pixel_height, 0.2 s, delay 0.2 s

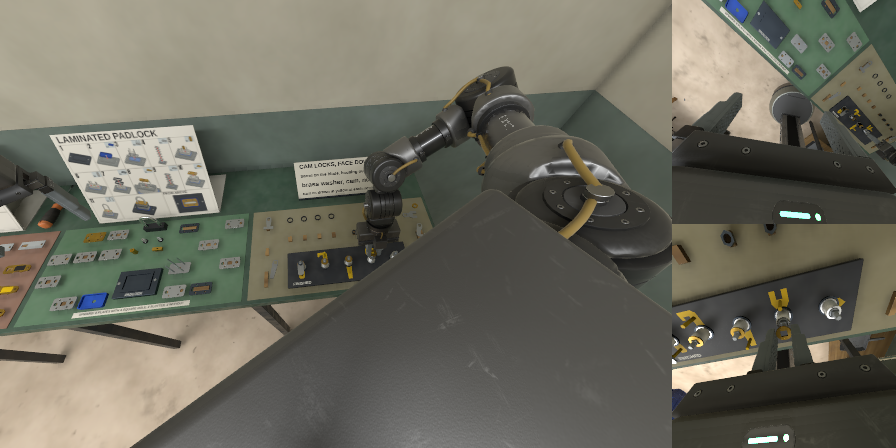R 114 674 328, 1 99 -12, 99 0 12, 20. L -477 339 203, 0 100 0, 81 0 58, 110. Head -36 58. Camera 746, 0 85 53, 100 0 0

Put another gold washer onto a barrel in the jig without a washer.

R372251063500500500492 L038229406500500500500 E500500
